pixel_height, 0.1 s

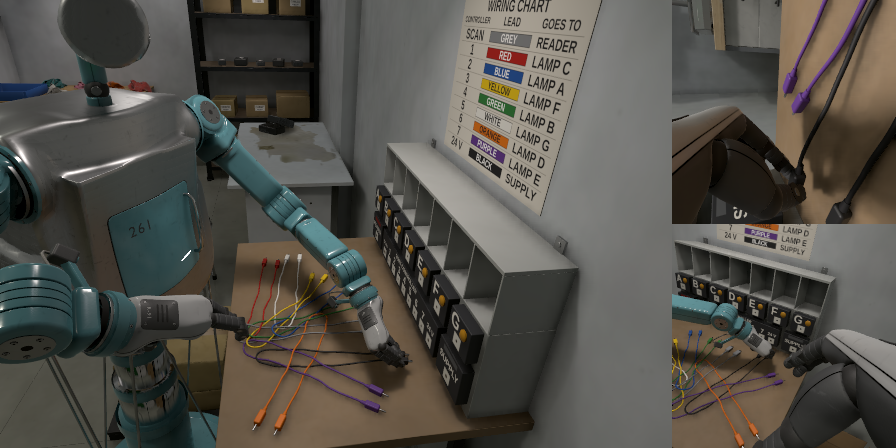R -180 397 430, -6 85 52, 97 -8 24, 96, tips 15 -12 123, 21 106 124, 4 106 125. L 156 656 655, 67 74 -2, 3 0 100, 1, tips 15 -34 124, 16 -56 125, 7 -44 64. Base. Camera 692, 1 46 89, 100 -3 0

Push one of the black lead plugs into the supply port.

R193335295t500500500 L406357062500493500499t502484495i503516494m500499498
